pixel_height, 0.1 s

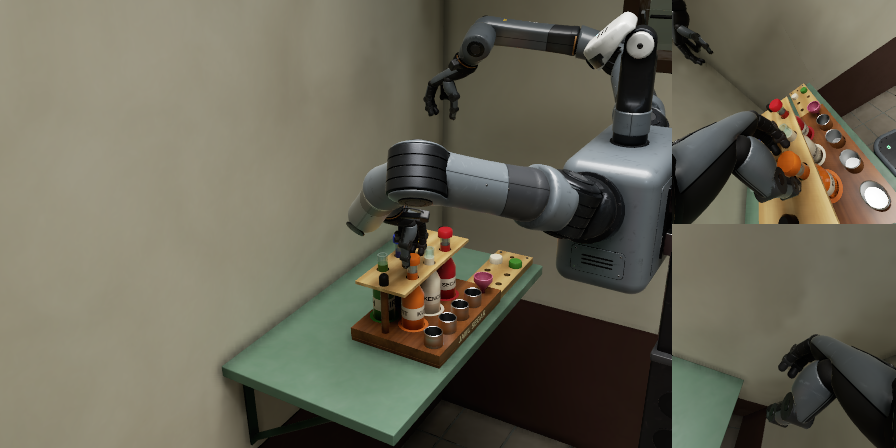R 256 556 1921, 0 100 0, -65 0 76, 50, tips 16 13 124, 27 80 125, 6 80 124, -13 40 66. L 128 746 1459, 0 100 2, -46 2 -89, 45, tips 17 -16 124, 26 -78 125, 6 -77 124, -13 -40 66. Base. Camera 960, -2 41 91, 100 5 0

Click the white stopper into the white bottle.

R443114396500501500495t501505500i500498500m500498500r500500500 L410251223500500500499t500500500i500500500m500500500r500500500 B500500500
